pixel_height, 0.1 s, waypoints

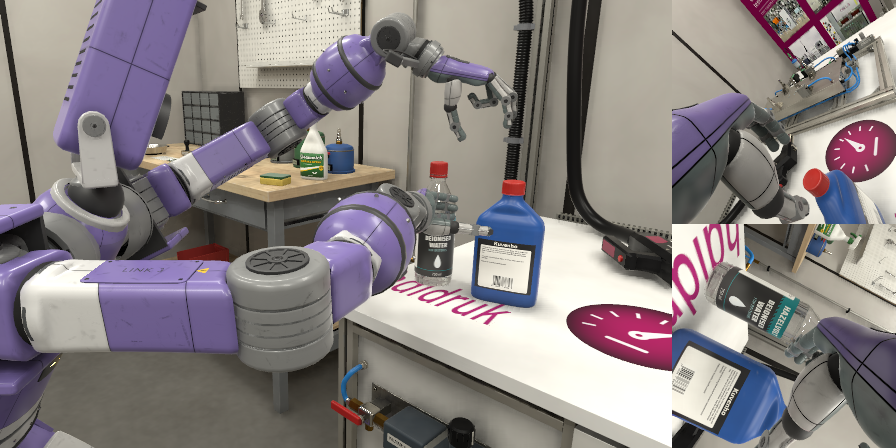R 225 229 852, 94 18 27, -28 0 96, 96, tips 15 -13 123, 21 106 124, 4 107 125, -13 107 122. L 255 72 896, 33 94 1, -90 32 29, 62, tips 15 -8 124, 23 -85 125, 7 -85 125, -10 -40 66. Camera 393, 0 26 96, 100 0 0

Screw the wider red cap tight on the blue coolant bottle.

R465221165500500500500t500500500i500500500m500500500r500500500 L483126322500500502501t500501500i500500500m500500500r500500499
